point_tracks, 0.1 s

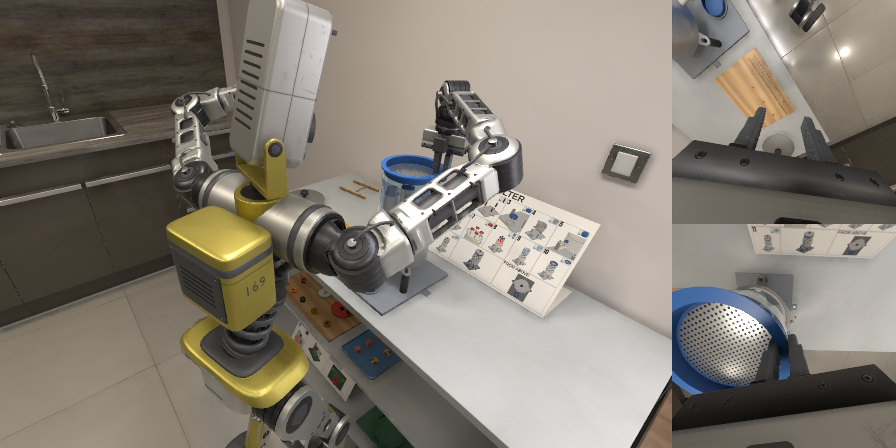R 276 -128 977, -2 85 52, 80 33 -50, 13. L -131 -213 1128, -2 86 52, -99 -9 11, 50. Base. Camera 767, 3 -85 -53
0: (447.1, 130.1, 0.914)
1: (433.0, 173.0, 0.986)
2: (444.8, 176.3, 0.969)
10: (290.4, 113.9, 1.066)
11: (281.1, 152.7, 1.132)
12: (303.5, 154.2, 1.124)
base: (0.000, 0.000, 0.000)

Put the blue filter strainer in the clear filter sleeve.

0: (447.3, 131.3, 0.915)
1: (435.3, 174.7, 0.983)
2: (442.4, 176.7, 0.973)
10: (290.4, 113.9, 1.066)
11: (281.0, 152.7, 1.132)
12: (303.5, 154.2, 1.124)
